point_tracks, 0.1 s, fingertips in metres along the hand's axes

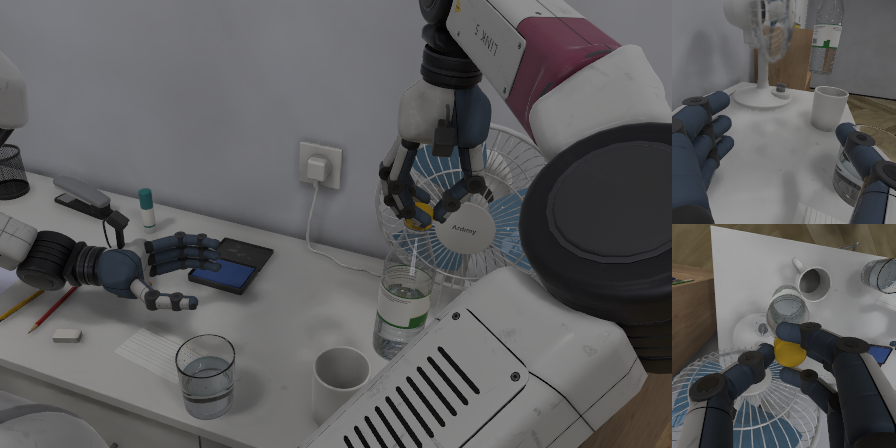R 101 -20 623, -7 83 55, -99 -11 4, 25, tips 0 -16 145, 23 3 142, 0 26 148, -23 1 141. L -207 80 837, 99 10 -4, -9 54 -84, 96, tips 0 58 145, 23 -56 147, 0 -56 147, -23 -56 147. Camera 660, 6 -84 -54
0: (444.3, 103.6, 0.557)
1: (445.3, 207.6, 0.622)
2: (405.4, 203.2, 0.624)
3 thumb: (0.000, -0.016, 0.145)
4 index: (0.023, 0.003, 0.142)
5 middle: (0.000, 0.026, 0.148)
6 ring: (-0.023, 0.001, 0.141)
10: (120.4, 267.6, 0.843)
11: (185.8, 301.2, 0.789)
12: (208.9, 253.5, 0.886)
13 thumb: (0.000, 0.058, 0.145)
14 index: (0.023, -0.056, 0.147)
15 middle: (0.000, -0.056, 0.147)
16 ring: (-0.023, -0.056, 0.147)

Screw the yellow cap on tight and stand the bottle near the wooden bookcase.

0: (475.8, 133.9, 0.553)
1: (467.0, 234.8, 0.618)
2: (440.6, 231.9, 0.619)
3 thumb: (0.000, 0.001, 0.138)
4 index: (0.023, 0.002, 0.142)
5 middle: (0.000, -0.007, 0.134)
6 ring: (-0.023, 0.002, 0.142)
10: (120.2, 267.6, 0.843)
11: (185.6, 301.1, 0.789)
12: (208.7, 253.5, 0.886)
13 thumb: (0.000, 0.057, 0.145)
14 index: (0.023, -0.056, 0.146)
15 middle: (0.000, -0.056, 0.146)
16 ring: (-0.023, -0.055, 0.147)
